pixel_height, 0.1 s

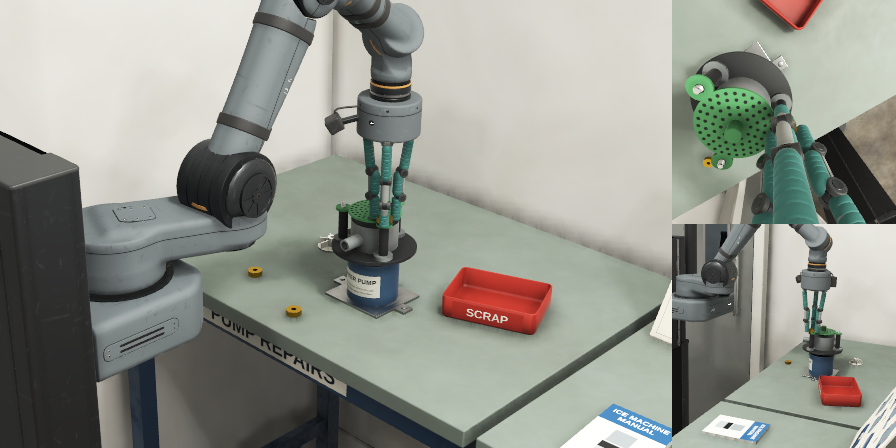R 93 734 1645, 0 100 0, 82 0 -57, 23. Base. Camera 912, 1 42 91, 100 -2 0

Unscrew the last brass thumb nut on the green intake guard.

R384213178501441501490 B500500500
